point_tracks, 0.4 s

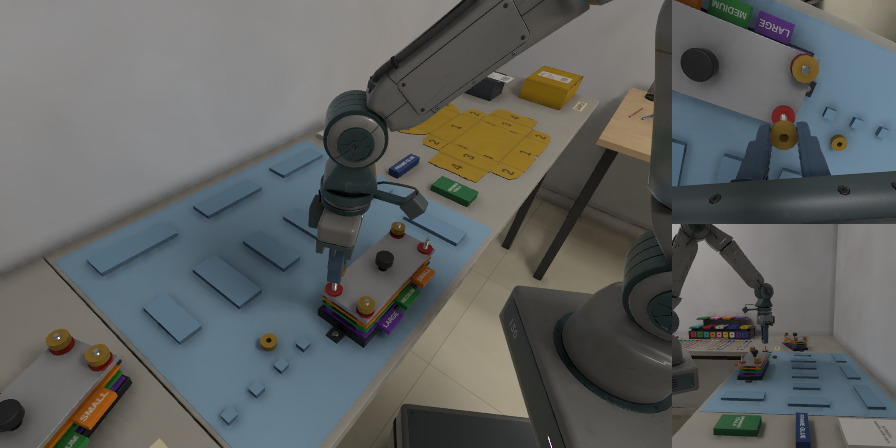R 2 64 594, -9 77 63, -23 60 -76, 23. Base. Camera 543, 9 -77 -63
0: (344.9, 201.4, 0.518)
1: (339.4, 256.4, 0.611)
2: (332.9, 276.4, 0.578)
base: (0.000, 0.000, 0.000)

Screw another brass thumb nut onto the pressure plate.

0: (342.8, 209.1, 0.527)
1: (337.1, 264.4, 0.616)
2: (332.0, 279.7, 0.590)
